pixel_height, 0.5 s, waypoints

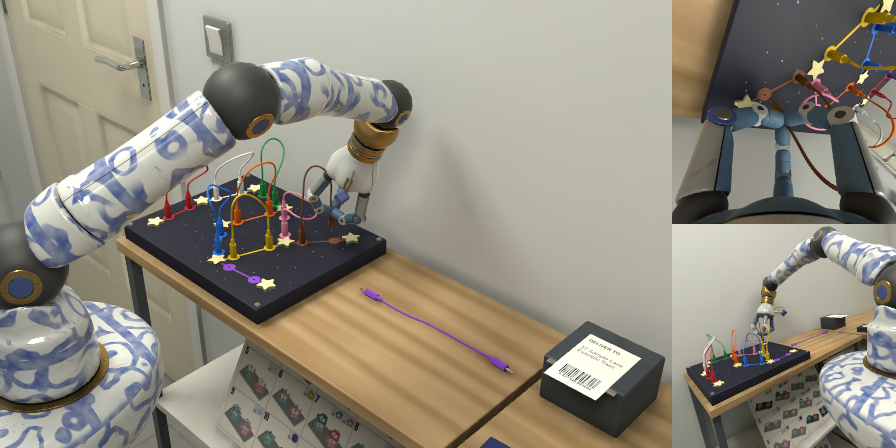R -25 703 1267, -38 90 23, -64 -43 64, 2, tips 0 -8 130, 7 3 133, -10 4 132. Base. Camera 788, -1 50 87, 100 2 0

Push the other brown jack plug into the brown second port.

R331219070503500494498t500504497i489495491m511496492 B500500500
